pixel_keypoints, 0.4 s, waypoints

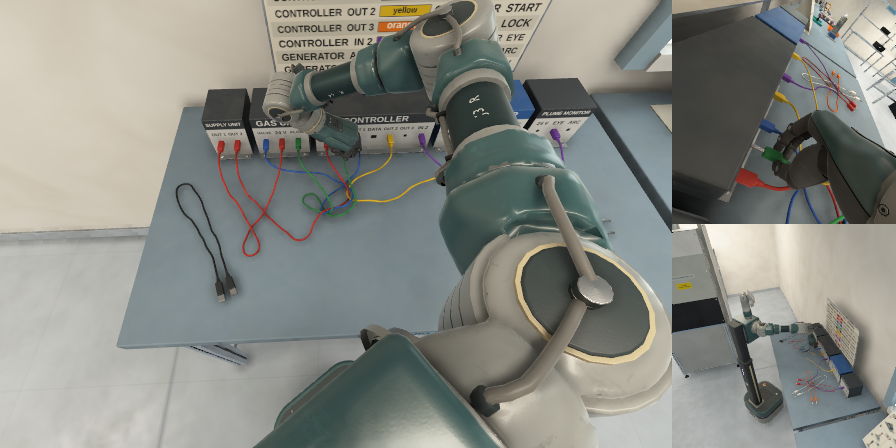R 17 -179 771, 5 38 92, 100 0 -6, 7, tips 15 36 124, 24 59 125, 7 57 125, -10 42 56, -22 42 51. Base. Head -37 60. Camera 1439, 0 -49 -87

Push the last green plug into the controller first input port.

R504340502501390501510390502t502516494i498492497m500493497r500500500l501500500 B500500500 E500500
